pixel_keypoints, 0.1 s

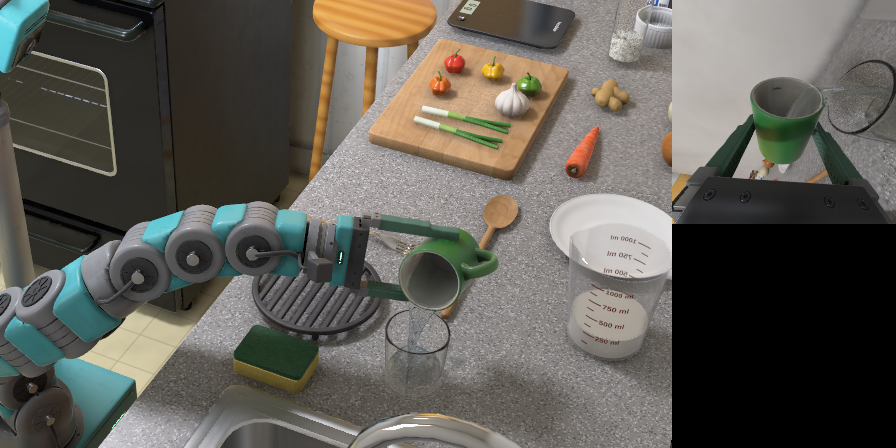R 133 52 1389, 99 15 3, -14 90 40, 76. Camera 1947, 4 -79 -62

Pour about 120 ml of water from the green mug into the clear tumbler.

R510543499611516498599607498
